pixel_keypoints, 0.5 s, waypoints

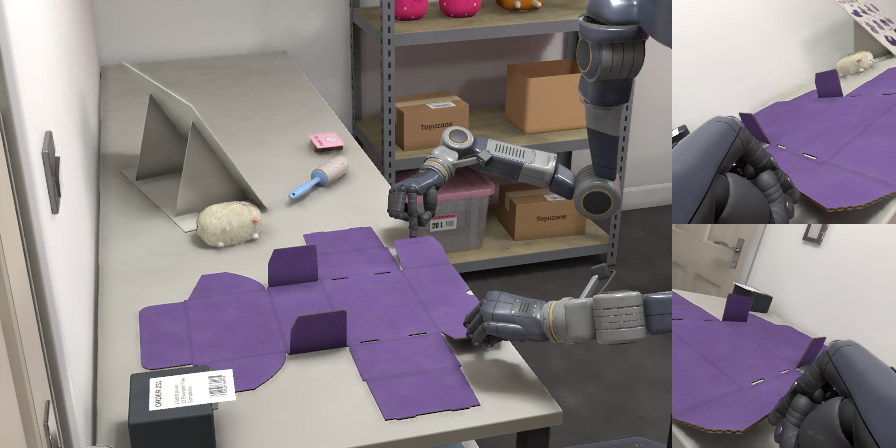R 146 17 1774, -15 97 -18, -70 -23 -68, 0, tips 21 44 80, 18 45 124, 6 43 74, -10 40 66, -23 39 59. L 225 174 1432, -36 56 75, 85 53 1, 0, tips 21 -44 80, 18 -43 123, 6 -43 75, -10 -40 66, -22 -39 60. Base. Camera 792, -3 -91 -41

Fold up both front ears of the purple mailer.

R593409452585504468578503467t500501500i499504502m500500500r500500500l500500501 L665534534639618520628609522t500500500i498492503m500501500r500500500l500500500 B500500500
